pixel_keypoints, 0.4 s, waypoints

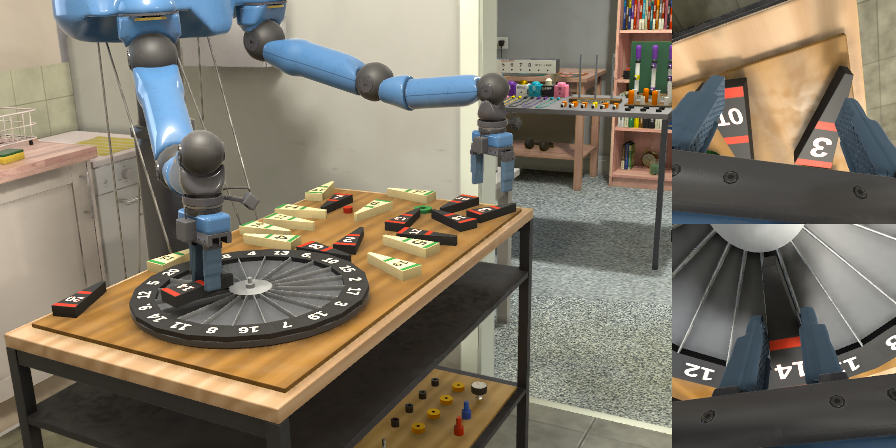R -224 98 1439, 0 97 23, 65 18 -74, 28. L 372 -99 1988, 4 96 29, 51 23 -83, 94. Base. Camera 569, -5 -96 -29

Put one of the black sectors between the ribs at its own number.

R368500504365596501377603507 L654363500 B500500500
